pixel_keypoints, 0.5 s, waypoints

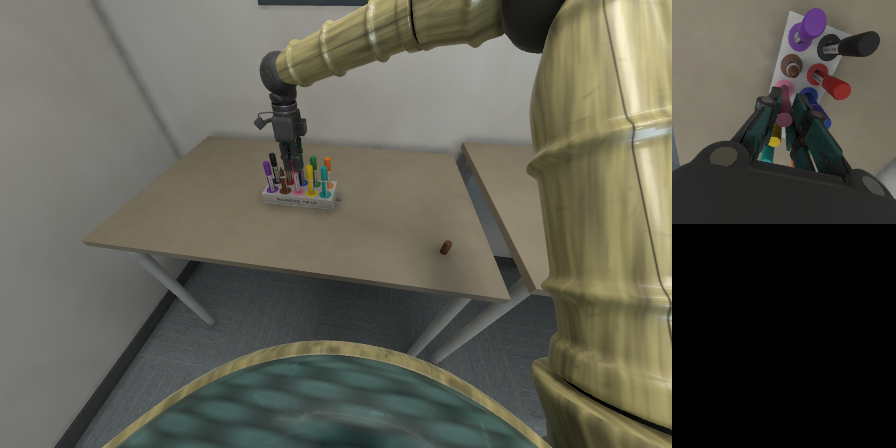R -129 -185 682, 1 70 72, 15 -71 69, 16. Base. Camera 517, 0 -69 -72

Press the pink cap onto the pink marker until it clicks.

R452357517456417523459412507 B500500500
